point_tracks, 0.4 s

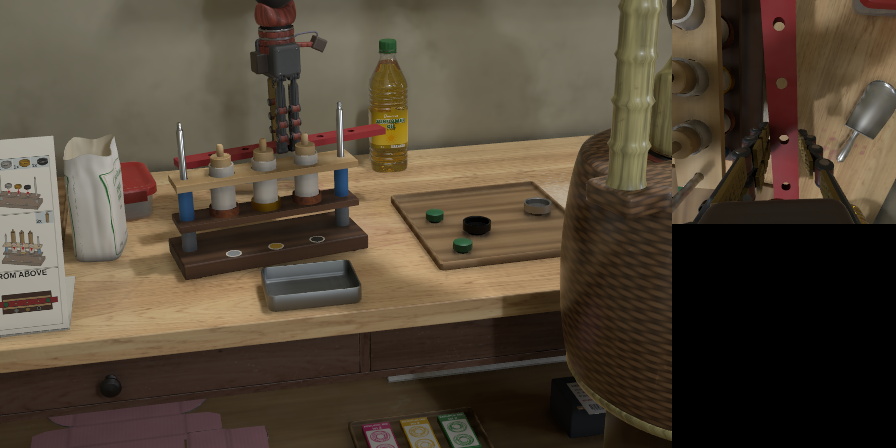R -98 -158 1873, 4 93 37, -45 -31 84, 37. Camera 742, -3 -92 -39
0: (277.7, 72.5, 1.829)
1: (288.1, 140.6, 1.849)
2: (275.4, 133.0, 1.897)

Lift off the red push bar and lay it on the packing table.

0: (286.1, 115.2, 1.900)
1: (295.3, 179.4, 1.927)
2: (283.7, 172.5, 1.965)
